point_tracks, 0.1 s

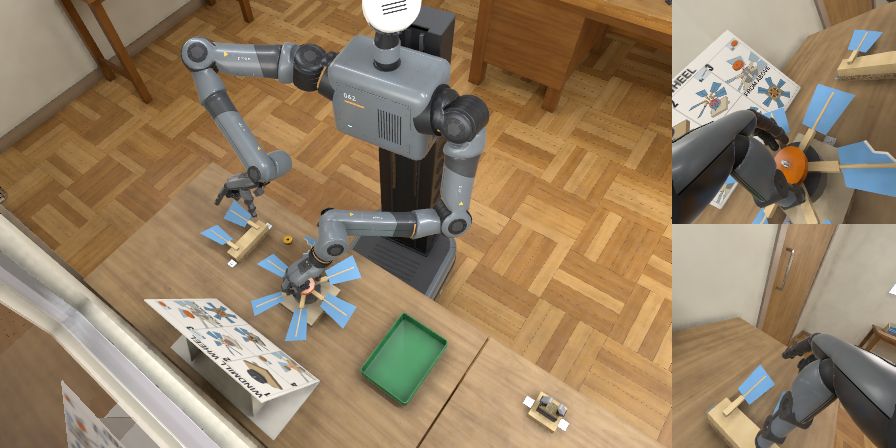R -303 -53 1541, -18 73 66, -92 -37 16, 71, tips 17 -13 122, 29 105 124, 6 44 75, -13 40 67. L -92 169 1460, 9 54 84, 93 -35 13, 63, tips 17 -7 124, 27 -86 125, 6 -87 125, -13 -41 67. Base. Camera 1397, -10 -54 -83
0: (237.4, 174.2, 1.462)
1: (248.6, 210.9, 1.534)
2: (222.1, 200.0, 1.548)
3: (0.017, -0.013, 0.122)
4: (0.029, 0.105, 0.124)
5: (0.006, 0.044, 0.075)
6: (-0.013, 0.040, 0.067)
10: (296.7, 261.9, 1.359)
11: (316.5, 276.5, 1.465)
12: (289.5, 287.0, 1.455)
13: (0.017, -0.007, 0.124)
14: (0.027, -0.086, 0.125)
15: (0.006, -0.087, 0.125)
16: (-0.013, -0.041, 0.067)
base: (0.000, 0.000, 0.000)

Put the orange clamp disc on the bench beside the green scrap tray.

0: (237.4, 174.2, 1.462)
1: (248.5, 210.9, 1.534)
2: (222.2, 200.1, 1.548)
3: (0.017, -0.012, 0.122)
4: (0.029, 0.105, 0.125)
5: (0.006, 0.043, 0.074)
6: (-0.013, 0.040, 0.066)
10: (297.2, 262.8, 1.364)
11: (316.9, 277.3, 1.469)
12: (289.9, 287.8, 1.459)
16: (-0.013, -0.041, 0.066)
